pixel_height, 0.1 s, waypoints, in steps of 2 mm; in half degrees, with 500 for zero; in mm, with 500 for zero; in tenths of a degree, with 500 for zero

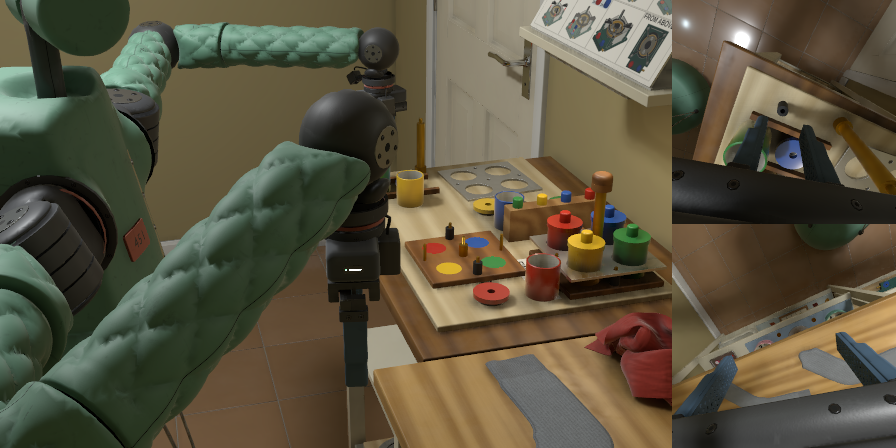R 1 478 758, 0 100 0, -1 0 100, 110. L 71 670 1846, 0 100 -1, 92 1 40, 36. Base. Camera 1603, -1 42 91, 100 4 0

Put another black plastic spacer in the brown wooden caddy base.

R353338562500500500500 L379150458500502500500 B500499500
